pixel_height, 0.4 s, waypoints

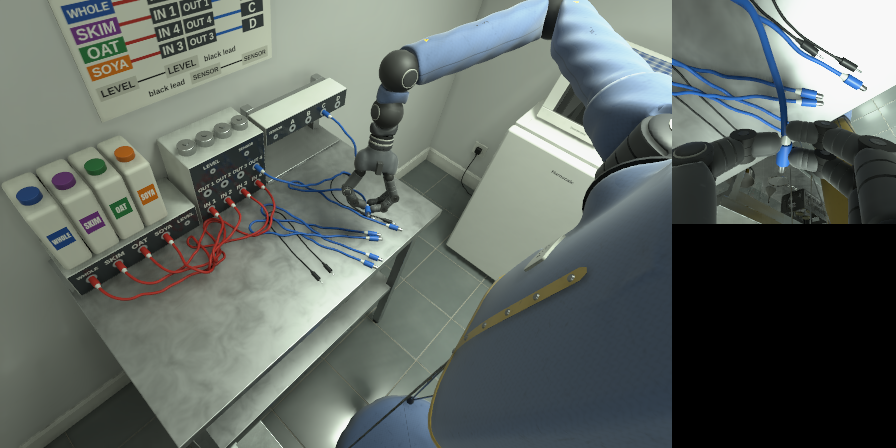R 162 775 695, -5 95 -32, 100 5 1, 5, tips 0 -14 158, 15 11 159, -15 15 160. Base. Camera 898, 8 77 63, 100 -10 0

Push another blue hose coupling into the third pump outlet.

R343195157500568504495t500511494i500494497m500489495 B500500500
